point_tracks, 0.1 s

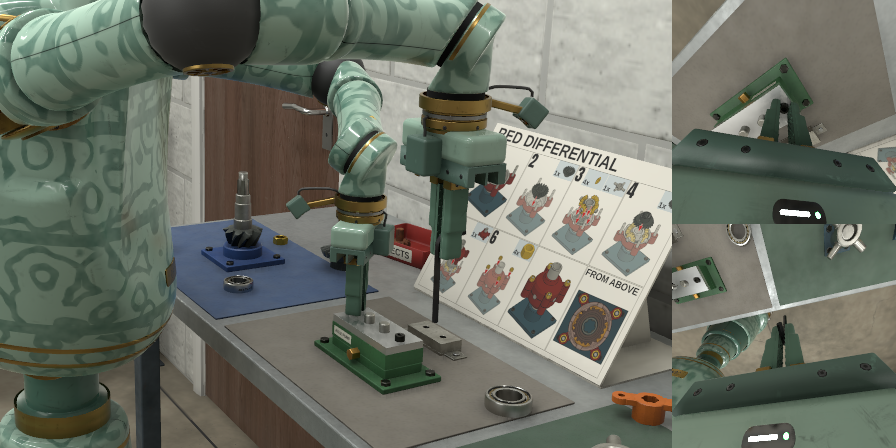R 111 21 1003, -3 96 28, 51 26 -82, 5. L 27 108 1356, -4 96 27, 29 -25 92, 12. Base. Camera 540, 3 -96 -27
0: (452.6, 125.8, 0.970)
1: (437.4, 240.2, 1.014)
2: (452.7, 247.1, 0.993)
10: (358.8, 217.6, 1.324)
11: (358.1, 298.9, 1.371)
12: (351.6, 306.5, 1.341)
base: (0.000, 0.000, 0.000)

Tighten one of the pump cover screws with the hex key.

0: (452.7, 125.8, 0.969)
1: (439.0, 240.9, 1.011)
2: (451.2, 246.4, 0.995)
10: (359.4, 217.2, 1.323)
11: (362.6, 300.1, 1.365)
12: (347.9, 304.5, 1.346)
